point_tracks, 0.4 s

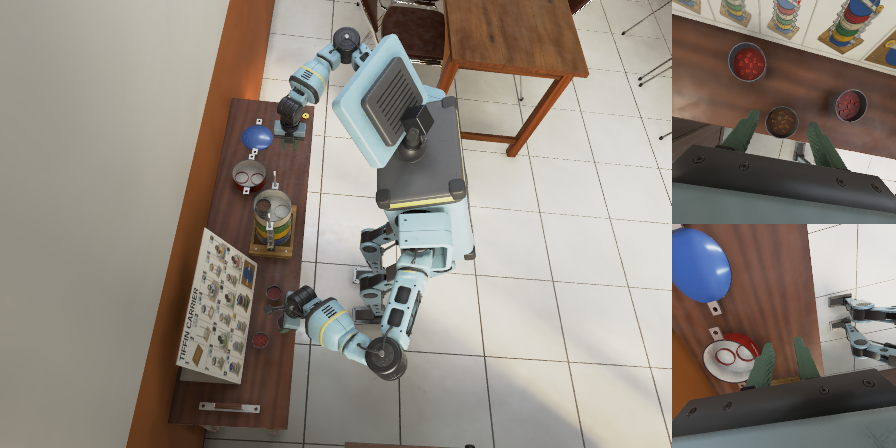R -177 -295 1772, -10 47 88, 99 8 7, 28. L -173 315 1540, -35 43 83, 4 -88 47, 67. Base. Camera 1586, 10 -47 -88
0: (288.9, 125.3, 1.667)
1: (282.3, 145.1, 1.771)
2: (294.9, 146.3, 1.774)
10: (293.1, 307.9, 1.441)
11: (284.3, 305.3, 1.561)
12: (281.8, 331.0, 1.520)
base: (0.000, 0.000, 0.000)

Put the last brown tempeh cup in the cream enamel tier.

0: (288.9, 125.3, 1.667)
1: (282.3, 145.2, 1.771)
2: (294.9, 146.3, 1.774)
10: (292.9, 308.1, 1.443)
11: (284.2, 305.6, 1.563)
12: (281.7, 331.3, 1.521)
